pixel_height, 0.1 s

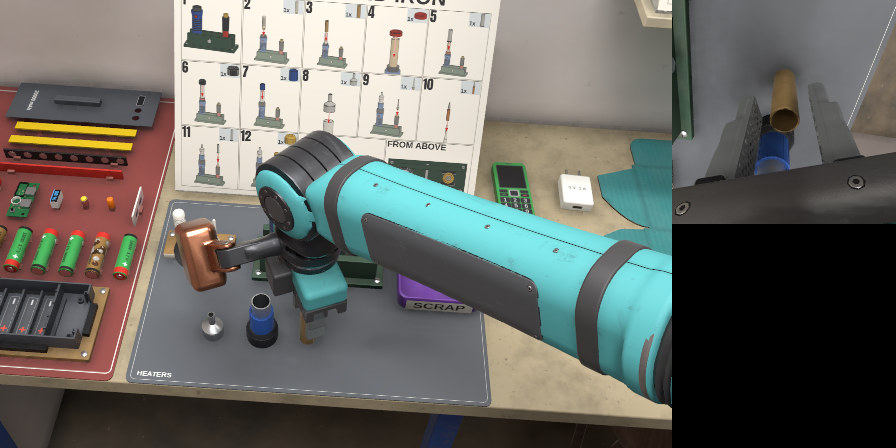R 5 759 491, 1 100 0, 35 0 -94, 36. Camera 814, 4 77 64, 100 -5 0

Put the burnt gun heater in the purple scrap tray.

R308288099503505491500
